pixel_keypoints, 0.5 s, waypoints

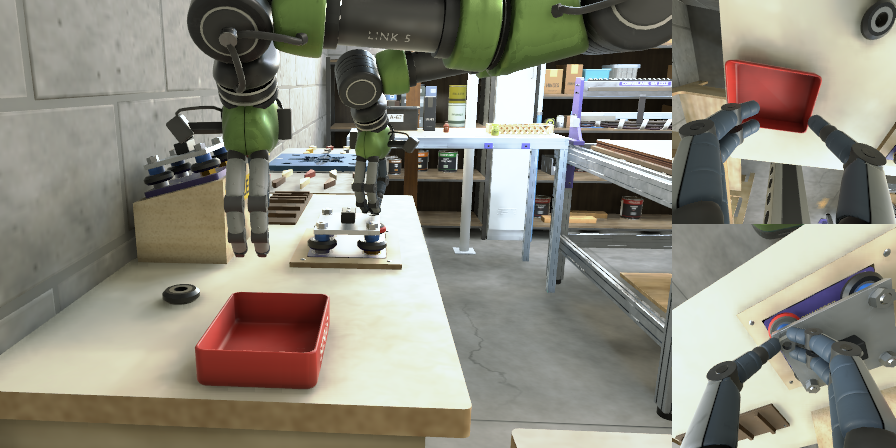R 69 -36 1065, 1 97 23, -44 21 -88, 6, tips 0 -11 144, 12 12 146, -12 12 145. L -87 9 629, 1 97 24, 1 -24 97, 54, tips 0 36 145, 12 -35 146, -12 -35 146. Base. Camera 291, 0 -97 -24

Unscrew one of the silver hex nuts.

R535371497531467495539470503t500514494i500490496m500491496 L415345499423500496414524503t500500500i500500500m500500500 B500500500
